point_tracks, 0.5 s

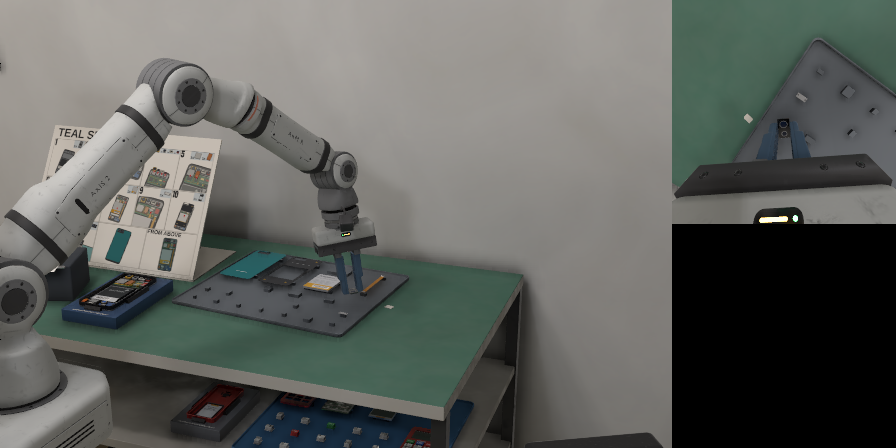R 29 116 1850, 15 96 24, -97 19 -17, 16. Base. Camera 1539, -1 -95 -31
0: (341.1, 223.7, 1.821)
1: (359.9, 282.8, 1.853)
2: (341.3, 286.8, 1.847)
base: (0.000, 0.000, 0.000)

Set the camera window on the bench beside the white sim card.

0: (394.3, 221.9, 1.835)
1: (403.6, 282.7, 1.866)
2: (386.4, 280.9, 1.878)
